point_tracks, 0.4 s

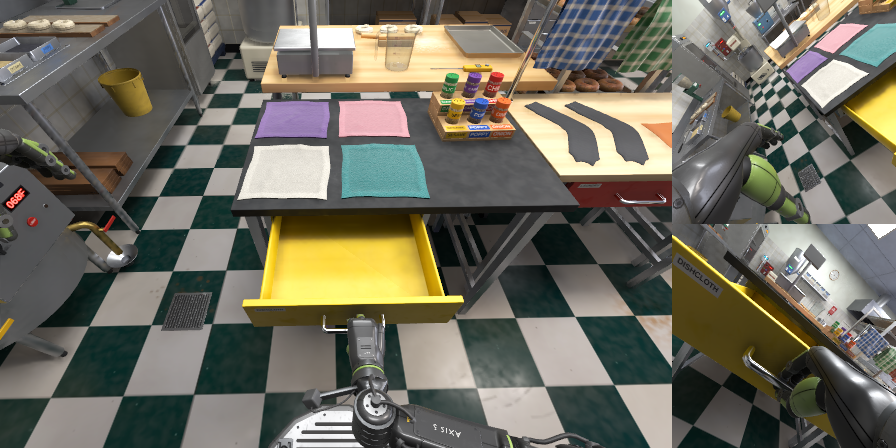R 46 253 669, 1 23 97, -1 -97 23, 0, tips 16 45 122, 24 53 125, 5 49 124, -10 43 56, -22 42 51. L -415 -34 395, 0 64 77, 0 77 -64, 96, tips 15 12 123, 21 -106 124, 4 -106 125, -13 -107 122, -28 -104 102. Base. Head 0 50. Camera 1410, 0 -64 -77
0: (357.8, 339.2, 0.552)
1: (354.6, 335.0, 0.667)
2: (354.3, 326.0, 0.671)
3: (0.016, 0.045, 0.122)
4: (0.024, 0.053, 0.125)
5: (0.005, 0.049, 0.124)
6: (-0.010, 0.043, 0.056)
7: (-0.022, 0.042, 0.051)
10: (-53.7, 119.1, 0.304)
11: (5.5, 231.6, 0.358)
12: (62.3, 171.7, 0.433)
13: (0.015, 0.012, 0.123)
14: (0.021, -0.106, 0.124)
15: (0.004, -0.106, 0.125)
16: (-0.013, -0.107, 0.122)
17: (-0.028, -0.104, 0.102)
base: (0.000, 0.000, 0.000)
head: (0.000, 0.871)

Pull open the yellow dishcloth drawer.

0: (357.0, 347.2, 0.538)
1: (353.6, 341.5, 0.652)
2: (353.3, 332.2, 0.657)
3: (0.020, 0.074, 0.105)
4: (0.020, 0.036, 0.117)
5: (0.005, 0.036, 0.115)
7: (-0.021, 0.041, 0.051)
10: (-55.0, 119.3, 0.303)
11: (4.6, 232.0, 0.357)
12: (61.7, 172.0, 0.432)
